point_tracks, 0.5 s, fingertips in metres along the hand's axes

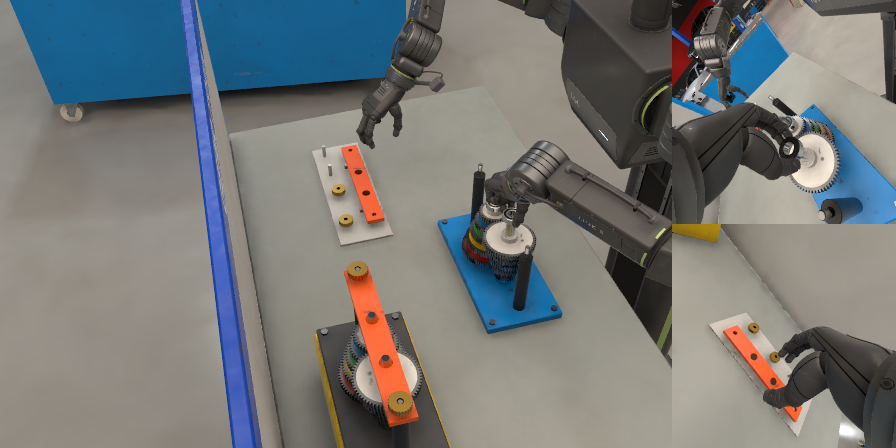R 97 -180 1487, 8 72 69, -89 37 -28, 48, tips 13 9 104, 20 69 105, 5 70 105, -9 34 56, -18 33 50. L 300 -18 1225, 8 71 70, 21 67 -71, 26, tips 12 -19 104, 20 -57 105, 6 -56 105, -9 -35 47, -18 -35 42. Base. Camera 1047, -8 -71 -70
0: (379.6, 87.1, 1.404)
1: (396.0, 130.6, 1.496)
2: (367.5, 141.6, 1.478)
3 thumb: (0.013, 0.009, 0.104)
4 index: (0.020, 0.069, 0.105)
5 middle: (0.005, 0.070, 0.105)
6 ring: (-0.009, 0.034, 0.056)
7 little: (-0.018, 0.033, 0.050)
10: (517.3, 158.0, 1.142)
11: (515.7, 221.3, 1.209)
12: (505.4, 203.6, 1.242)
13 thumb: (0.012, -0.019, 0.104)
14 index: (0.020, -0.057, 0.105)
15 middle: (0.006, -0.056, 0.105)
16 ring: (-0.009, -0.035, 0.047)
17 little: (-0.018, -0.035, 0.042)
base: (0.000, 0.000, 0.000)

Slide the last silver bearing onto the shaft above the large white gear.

0: (379.6, 87.1, 1.404)
1: (396.0, 130.6, 1.496)
2: (367.5, 141.7, 1.478)
6 ring: (-0.009, 0.034, 0.055)
10: (516.7, 164.6, 1.150)
11: (513.4, 224.1, 1.223)
12: (506.5, 212.2, 1.245)
13 thumb: (0.014, -0.037, 0.100)
14 index: (0.019, -0.047, 0.103)
15 middle: (0.005, -0.048, 0.102)
16 ring: (-0.008, -0.035, 0.047)
